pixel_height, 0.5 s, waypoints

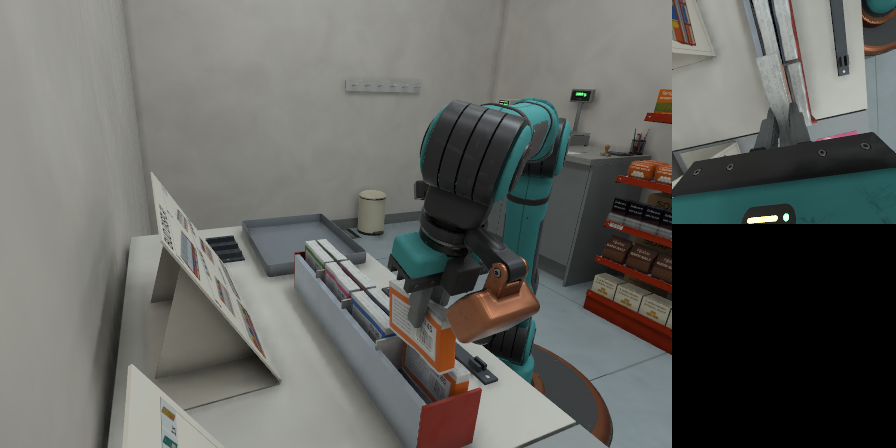R 121 273 451, -5 96 28, 92 -6 39, 15. Base. Camera 455, 1 33 94, 100 -3 0

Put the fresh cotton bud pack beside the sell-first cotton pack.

R420334152502502498499 B500500500
